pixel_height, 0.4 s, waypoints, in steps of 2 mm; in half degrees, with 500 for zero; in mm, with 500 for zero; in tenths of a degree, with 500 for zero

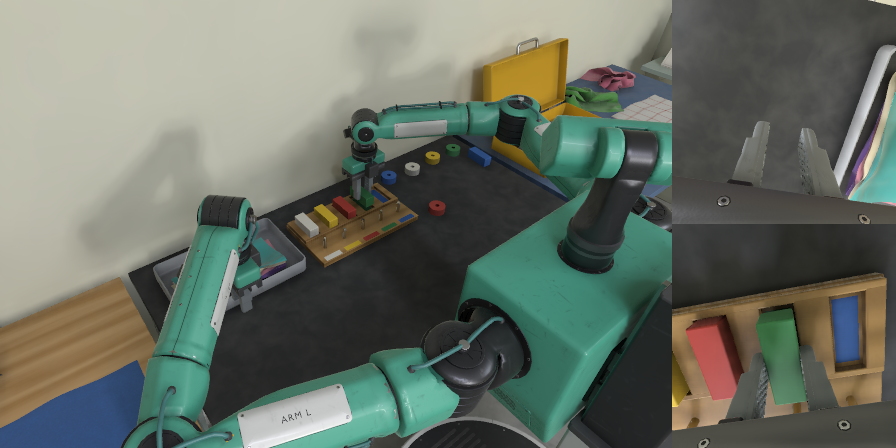R 73 838 1102, 0 100 0, 81 0 59, 27. L -182 733 625, 0 100 1, -60 -1 80, 26. Base. Camera 1748, 0 65 76, 100 0 0

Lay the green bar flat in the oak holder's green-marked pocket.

R361194450500501500494 L241298508500500501500 B500500500
